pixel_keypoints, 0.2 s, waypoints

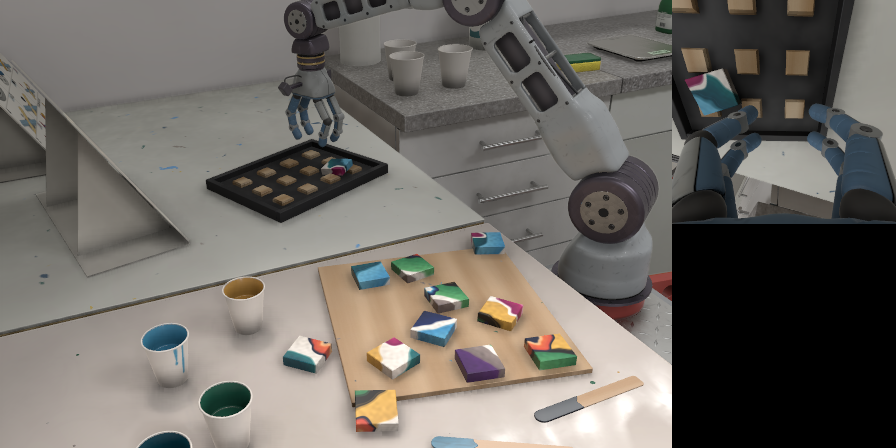R -45 -198 1504, 5 88 47, -74 -29 61, 57, tips 18 -36 147, 18 36 146, -18 36 147, -18 -36 146. Camera 1484, -5 -88 -47

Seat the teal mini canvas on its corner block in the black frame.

R477290490496374489468365491t500500500i500500500m500500500r500500500
